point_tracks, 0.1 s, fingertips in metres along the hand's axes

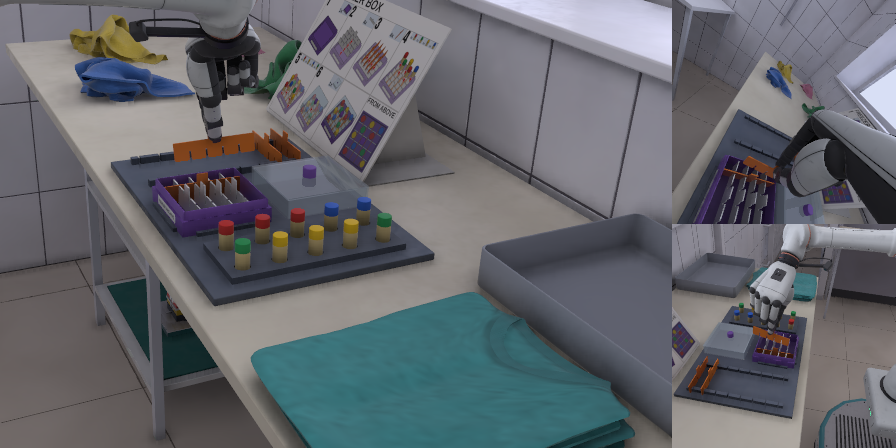R -187 -149 1350, 1 84 54, -21 -53 82, 0, tips 21 56 176, 23 74 178, 9 64 89, -14 60 80, -31 60 73. Base. Camera 1460, 5 -90 -43
0: (205.8, 51.0, 1.285)
1: (213.2, 128.3, 1.342)
2: (211.9, 122.5, 1.358)
3 thumb: (0.021, 0.056, 0.176)
4 index: (0.023, 0.074, 0.178)
5 middle: (0.009, 0.064, 0.089)
6 ring: (-0.014, 0.060, 0.080)
7 little: (-0.031, 0.060, 0.073)
base: (0.000, 0.000, 0.000)

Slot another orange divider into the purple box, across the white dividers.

0: (203.2, 57.9, 1.272)
1: (210.1, 136.0, 1.328)
2: (207.1, 130.4, 1.344)
3 thumb: (0.023, 0.068, 0.172)
4 index: (0.026, 0.061, 0.173)
6 ring: (-0.014, 0.061, 0.080)
7 little: (-0.031, 0.060, 0.072)
